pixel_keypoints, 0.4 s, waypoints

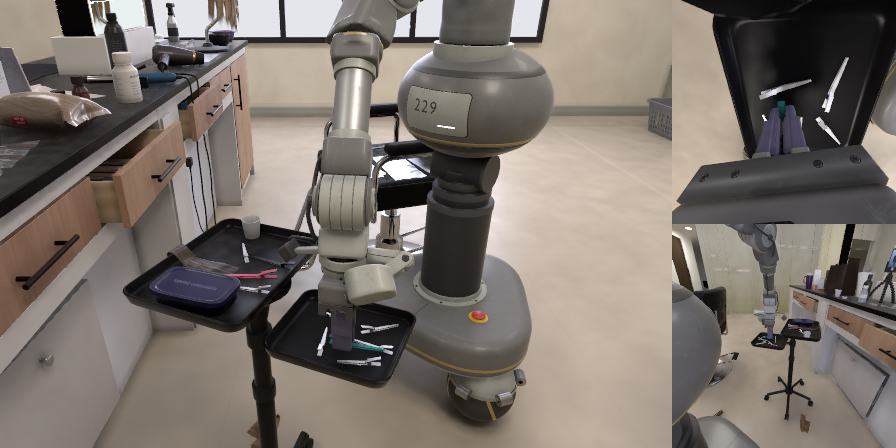R 11 172 718, 0 90 44, 26 -43 87, 8. Camera 993, 0 -90 -44

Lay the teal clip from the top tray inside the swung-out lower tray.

R507575506503688497510662514
